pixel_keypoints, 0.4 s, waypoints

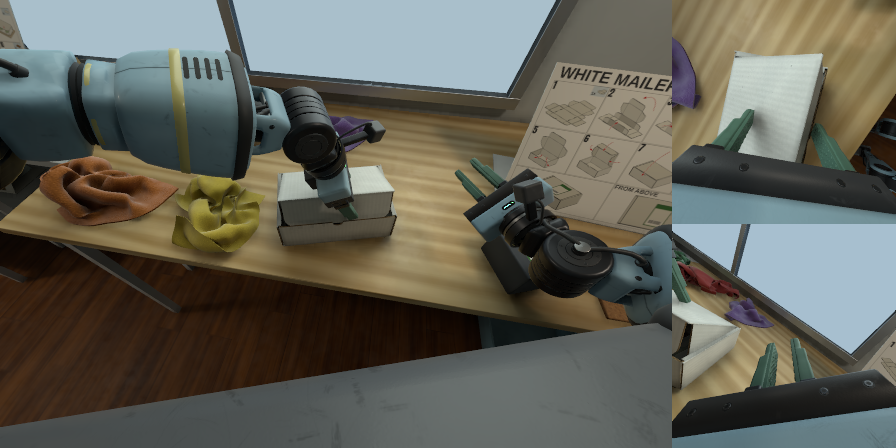R 242 -95 478, -29 -72 64, 71 -61 -36, 20. L 24 -59 524, 31 31 90, 14 92 -37, 81. Base. Camera 1284, 0 -58 -81

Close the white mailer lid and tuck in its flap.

R762533413681474447697445428 L490399499518501442507432505 B500500500
